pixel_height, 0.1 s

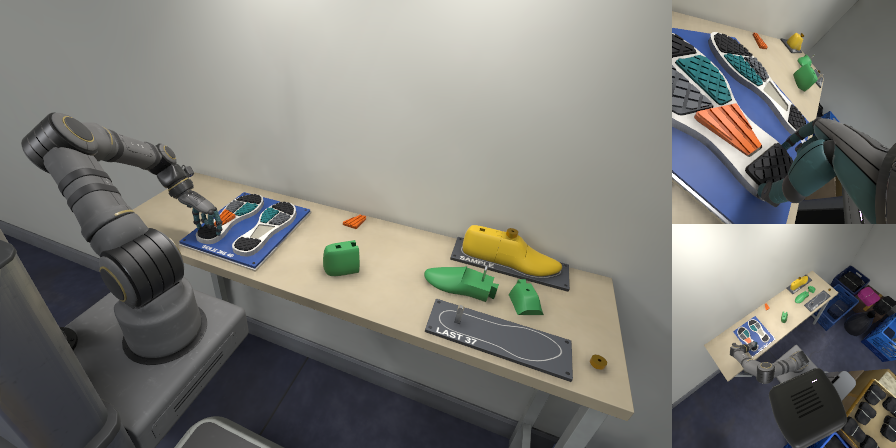R -340 623 876, 0 100 -2, 90 -1 -43, 35, tips 13 6 104, 13 71 105, 6 38 52. Base. Camera 662, 0 57 82, 100 -1 0

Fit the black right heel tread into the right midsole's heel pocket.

R208228038502500499499t500499500i500500500m500500501 B500500500
